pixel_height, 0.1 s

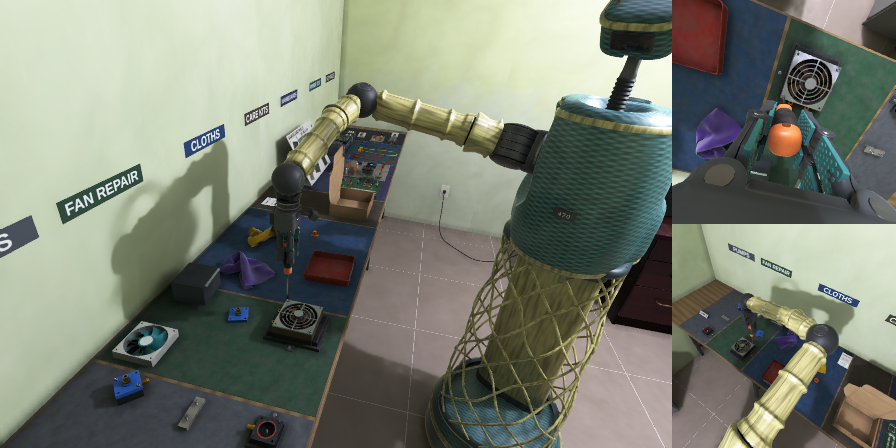R -105 620 939, -1 100 0, -20 -1 -98, 31. Base. Camera 858, 3 48 88, 100 -6 0

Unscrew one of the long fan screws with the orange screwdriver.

R287252237499553499469 B500500500
